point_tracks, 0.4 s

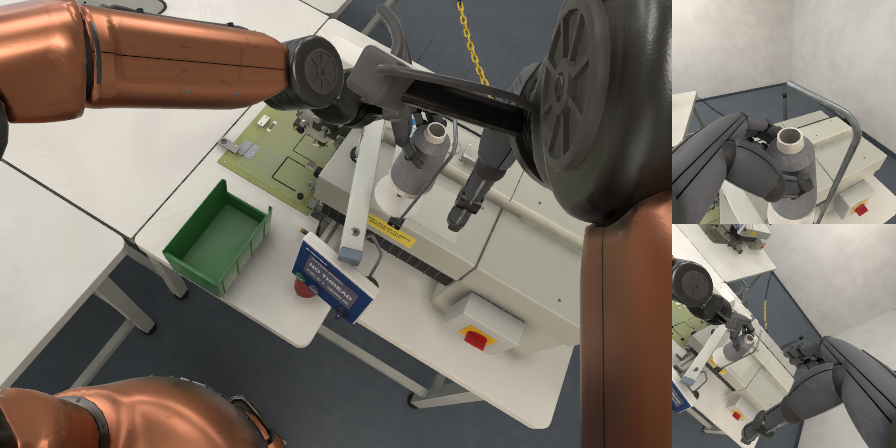R 107 -42 321, -15 41 90, 49 -76 43, 81, tips 13 -10 103, 18 89 104, 3 90 105, -11 90 102. L 121 -103 592, 51 67 55, -52 74 -42, 46, tips 13 -12 105, 18 -70 105, 3 -71 105, -11 -67 102. Camera 1121, 15 -41 -90
0: (596.9, 30.5, 0.213)
1: (457.7, 216.7, 0.300)
2: (507.1, 118.2, 0.343)
3: (0.013, -0.010, 0.103)
4: (0.018, 0.089, 0.104)
5: (0.003, 0.090, 0.105)
6: (-0.011, 0.090, 0.102)
10: (386.2, 67.4, 0.527)
11: (415.2, 162.1, 0.578)
12: (436.9, 129.0, 0.606)
13: (0.013, -0.012, 0.105)
14: (0.018, -0.070, 0.105)
15: (0.003, -0.071, 0.105)
16: (-0.011, -0.067, 0.102)

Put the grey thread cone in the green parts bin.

0: (596.4, 30.3, 0.213)
1: (457.4, 216.6, 0.300)
2: (506.8, 118.0, 0.343)
10: (394.7, 42.4, 0.492)
11: (427.4, 141.5, 0.547)
12: (444.9, 114.8, 0.568)
13: (0.014, -0.038, 0.098)
14: (0.018, -0.054, 0.103)
15: (0.004, -0.062, 0.104)
16: (-0.011, -0.063, 0.101)
